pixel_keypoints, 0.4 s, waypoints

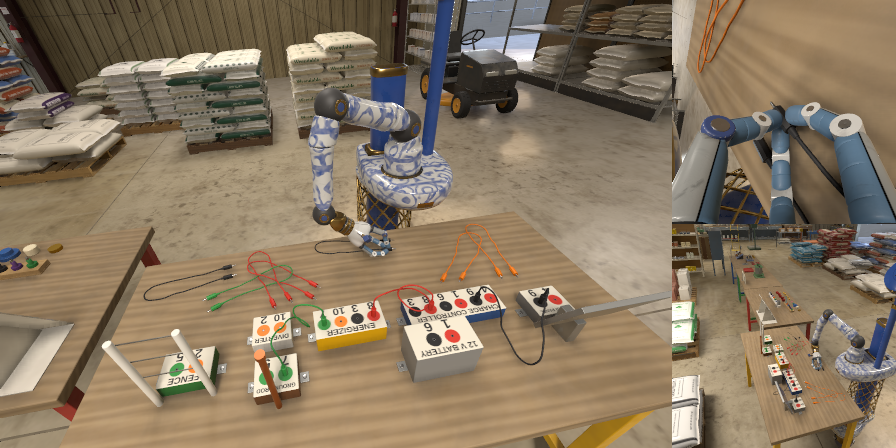R 172 82 1049, 84 46 29, -54 66 52, 8, tips 0 -11 144, 13 3 145, -12 3 144. Base. Camera 714, -6 -80 -60

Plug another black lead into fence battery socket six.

R520504487549525490546529485t500503498i491499496m510499496 B500500500
